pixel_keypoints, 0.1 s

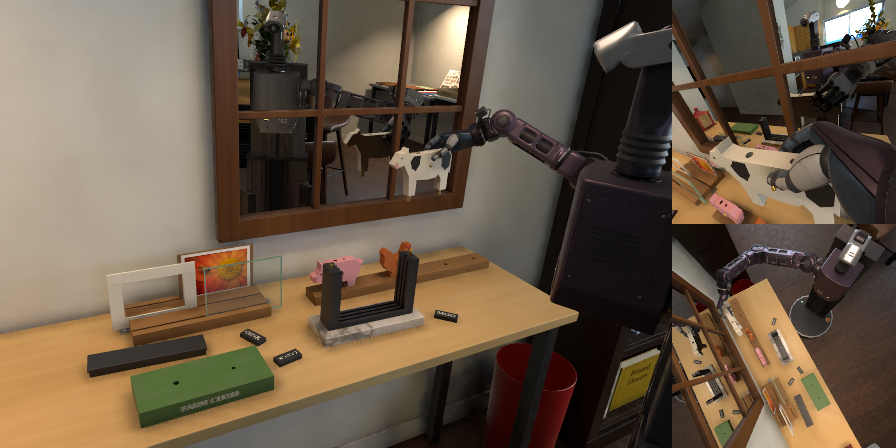R 259 -182 1370, -69 70 -19, -55 -33 76, 18, tips 15 29 106, 19 60 105, 3 60 105, -10 77 102, -23 78 91. Base. Camera 684, 6 -93 -37

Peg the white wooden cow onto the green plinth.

R623354500598399504592397496t501526490i499487496m501489496r500500500l500500500 B495505552
